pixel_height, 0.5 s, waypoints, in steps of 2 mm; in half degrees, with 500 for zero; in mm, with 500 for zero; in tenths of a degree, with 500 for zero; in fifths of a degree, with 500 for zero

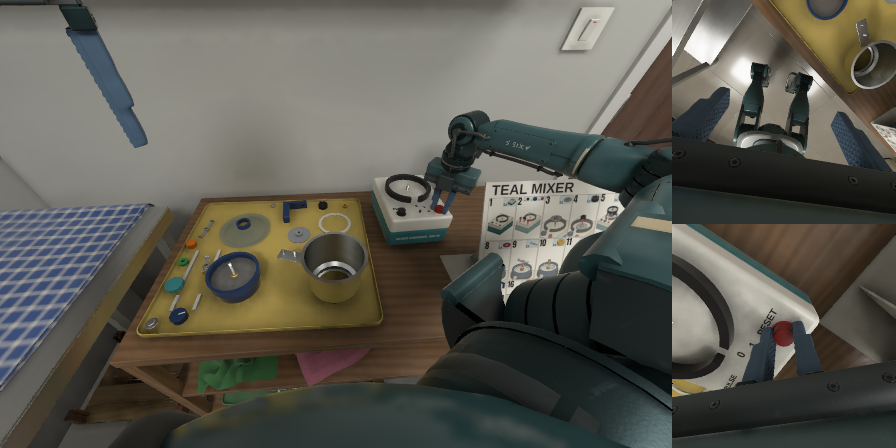R 276 401 514, 0 100 1, 78 0 -62, 20. L -212 74 161, 0 100 0, 82 0 57, 110. Base. Head -35 42. Camera 1299, 0 67 74, 100 0 0

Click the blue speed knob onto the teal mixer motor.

R440204453500500500515 L029146613 B500500500 E503499
